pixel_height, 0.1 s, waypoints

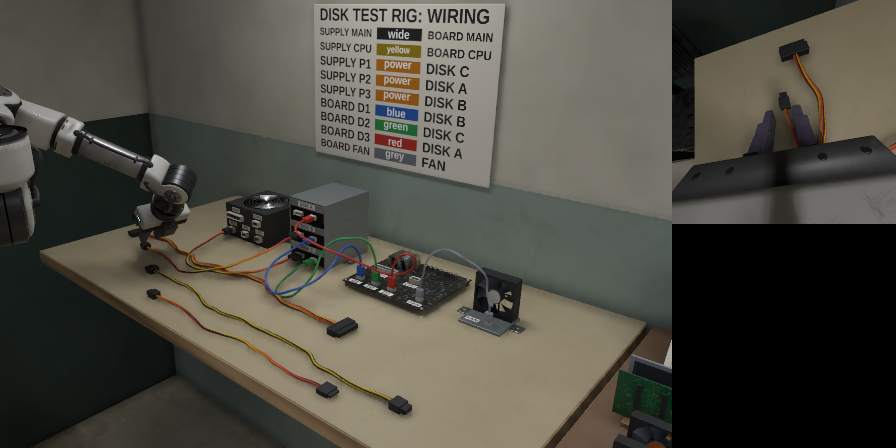R -432 505 1311, -48 71 52, 73 0 68, 25. Base. Camera 549, 0 34 94, 100 0 0

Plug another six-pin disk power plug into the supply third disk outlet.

R145242017500500500500 B500500500
